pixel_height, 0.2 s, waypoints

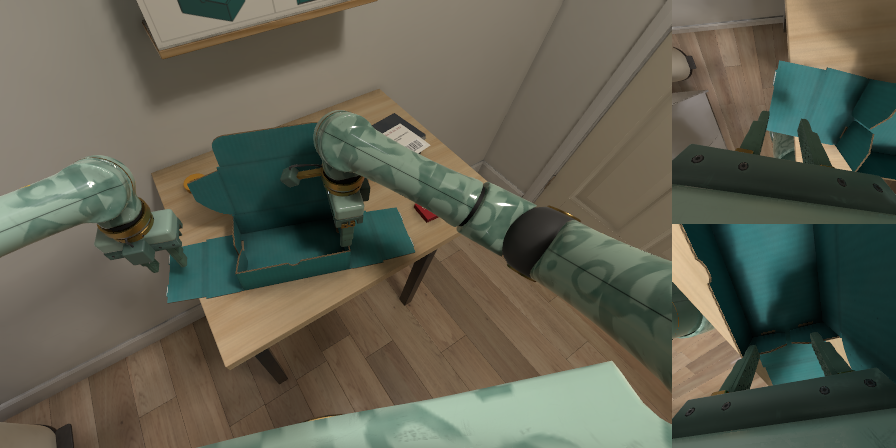R 10 519 362, -1 100 1, -22 -1 98, 70. L -309 533 284, 2 100 1, 97 -2 22, 40. Base. Head -10 55. Camera 596, 0 82 57, 100 0 0

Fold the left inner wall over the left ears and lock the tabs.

R340227062503500501499 L143271027499500505500 B500500500 E500500
